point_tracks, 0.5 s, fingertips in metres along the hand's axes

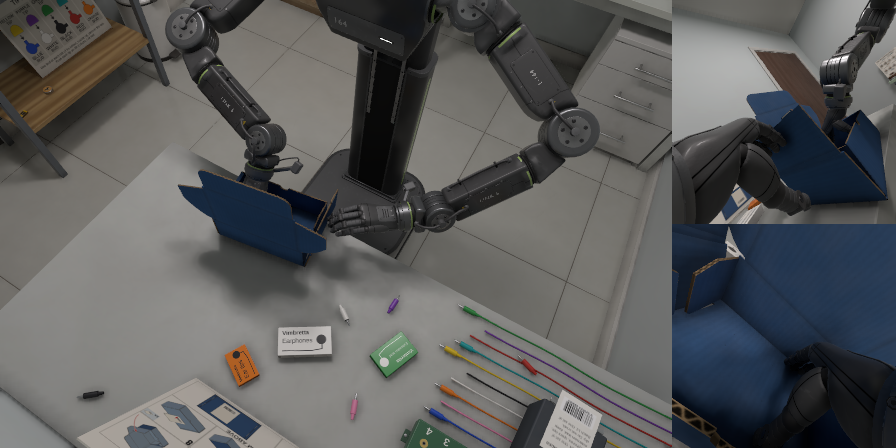R -187 -12 1073, -5 52 85, -40 77 -49, 81, tips 13 -8 102, 18 89 104, 4 90 105, -11 91 102, -23 87 86. L 16 1 977, -77 34 54, 62 22 75, 64, tips 13 -1 104, 18 -78 105, 3 -77 105, -10 -77 102, -23 -78 90. Base. Camera 1740, 3 -50 -86
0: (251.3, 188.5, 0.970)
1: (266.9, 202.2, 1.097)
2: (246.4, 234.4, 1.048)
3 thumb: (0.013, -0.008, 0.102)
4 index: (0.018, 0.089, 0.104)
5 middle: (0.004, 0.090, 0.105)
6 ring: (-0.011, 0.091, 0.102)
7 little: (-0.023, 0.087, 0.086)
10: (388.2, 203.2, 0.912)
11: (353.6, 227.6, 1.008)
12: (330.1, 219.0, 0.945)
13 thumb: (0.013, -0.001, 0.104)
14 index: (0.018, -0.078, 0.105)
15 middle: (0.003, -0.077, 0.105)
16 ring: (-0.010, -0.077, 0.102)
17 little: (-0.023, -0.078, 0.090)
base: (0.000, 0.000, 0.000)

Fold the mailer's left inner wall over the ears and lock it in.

0: (252.3, 192.1, 0.980)
1: (267.5, 205.1, 1.106)
2: (249.8, 234.7, 1.063)
3 thumb: (0.014, -0.006, 0.102)
5 middle: (0.006, 0.071, 0.107)
7 little: (-0.024, 0.088, 0.086)
10: (363.9, 200.6, 0.886)
11: (339.7, 228.6, 0.990)
12: (309.8, 212.3, 0.946)
14 index: (0.019, -0.078, 0.105)
16 ring: (-0.010, -0.078, 0.102)
17 little: (-0.023, -0.079, 0.091)
